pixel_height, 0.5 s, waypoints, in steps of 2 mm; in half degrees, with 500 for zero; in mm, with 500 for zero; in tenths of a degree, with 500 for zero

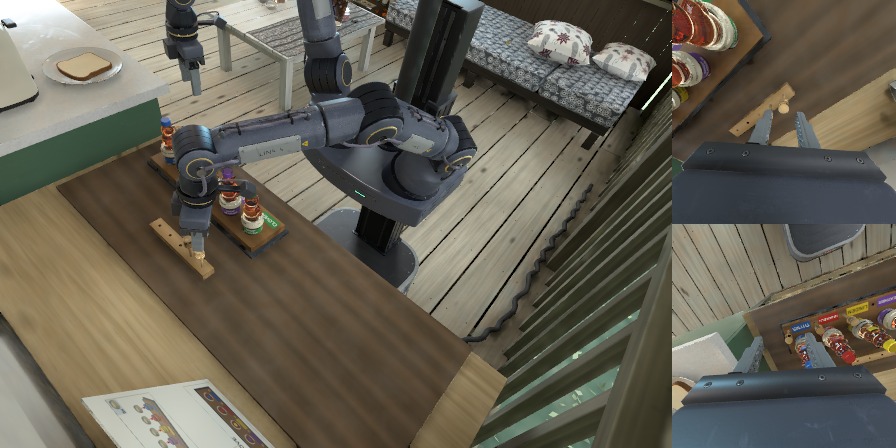R -291 578 921, 0 100 1, 56 0 -83, 60. L -190 662 502, -10 100 -1, 7 0 -100, 34. Base. Camera 1577, 10 75 65, 99 -13 0

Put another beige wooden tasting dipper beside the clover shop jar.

R191083500 L198250435500500501500 B500500500
